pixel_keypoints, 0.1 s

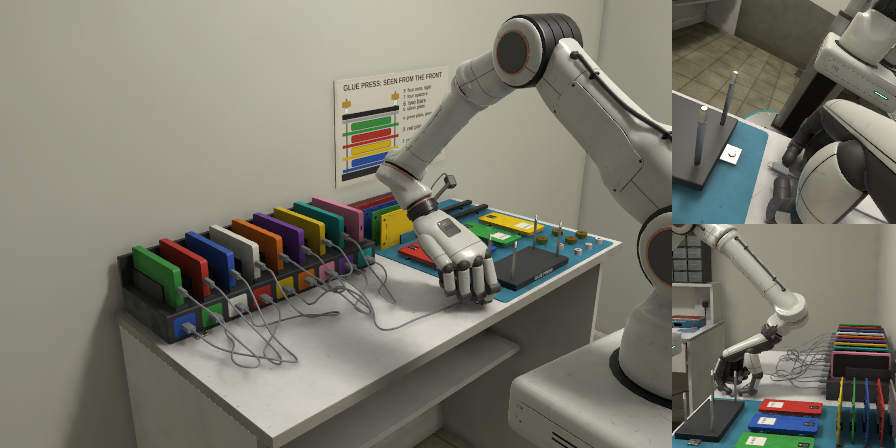R 267 154 1264, 18 91 37, 55 22 -80, 7, tips 24 47 154, 25 88 157, 9 62 105, -14 57 94, -30 56 84. Base. Camera 572, -2 -94 -34

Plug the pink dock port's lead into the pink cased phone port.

R625535501626612502638619498t500499501i500500500m500500500r500500500l500500500
